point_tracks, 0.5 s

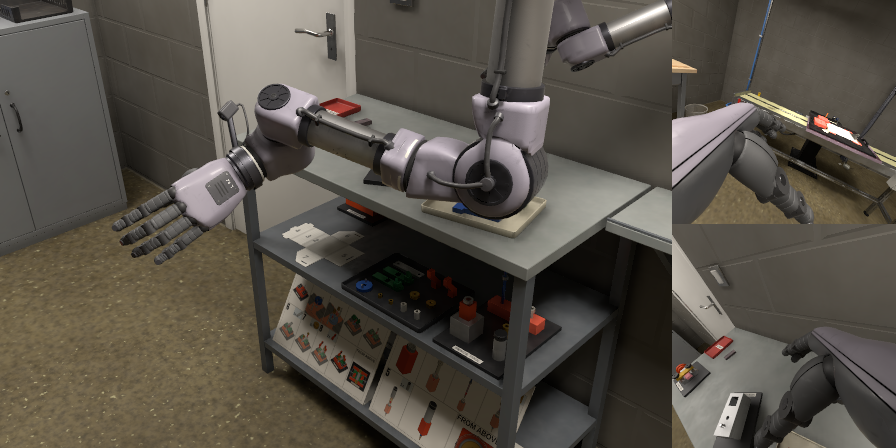R 339 -328 1501, -67 49 56, 48 -29 83, 96, tips 15 -12 123, 26 105 124, 5 106 125, -11 40 66, -27 38 60. L -263 -11 976, -83 41 39, 24 -37 90, 96, tips 15 12 123, 26 -105 124, 5 -106 125, -16 -106 122, -40 -102 103. Base. Camera 734, -4 -87 -49
0: (539.6, 34.0, 1.434)
1: (484.8, 73.1, 1.454)
2: (500.8, 67.0, 1.549)
3: (0.015, -0.012, 0.123)
4: (0.026, 0.105, 0.124)
5: (0.005, 0.106, 0.125)
6: (-0.011, 0.040, 0.066)
7: (-0.027, 0.038, 0.060)
10: (211.1, 177.6, 0.929)
11: (164.9, 200.5, 1.028)
12: (124.6, 230.7, 0.924)
13: (0.015, 0.012, 0.123)
14: (0.026, -0.105, 0.124)
15: (0.005, -0.106, 0.125)
16: (-0.016, -0.106, 0.122)
17: (-0.040, -0.102, 0.103)
base: (0.000, 0.000, 0.000)

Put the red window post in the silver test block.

0: (529.5, 32.8, 1.416)
1: (494.6, 91.1, 1.437)
2: (493.1, 69.4, 1.531)
10: (210.9, 177.6, 0.929)
11: (164.7, 200.5, 1.028)
12: (124.3, 230.6, 0.924)
